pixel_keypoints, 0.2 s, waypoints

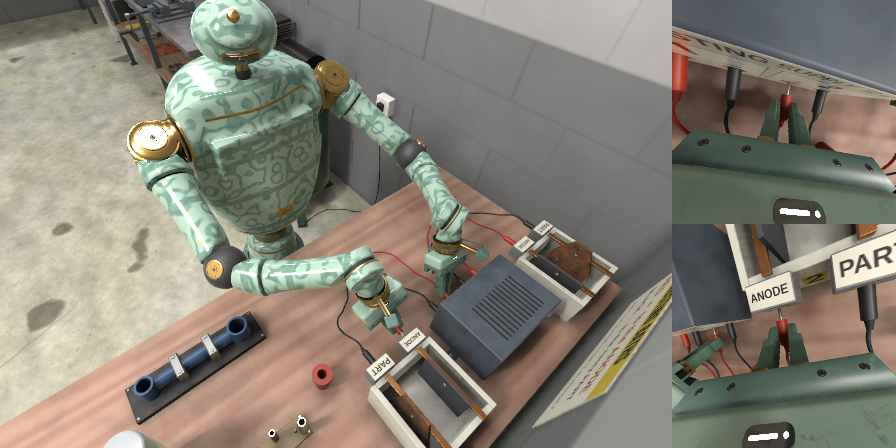R 134 232 798, 42 69 59, -76 62 -19, 13. L 279 172 906, 6 90 42, -77 31 -55, 13. Base. Camera 842, 0 -66 -76

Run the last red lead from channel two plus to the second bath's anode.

R542610494562650492557658495 L612541494607603498611598490 B500500500
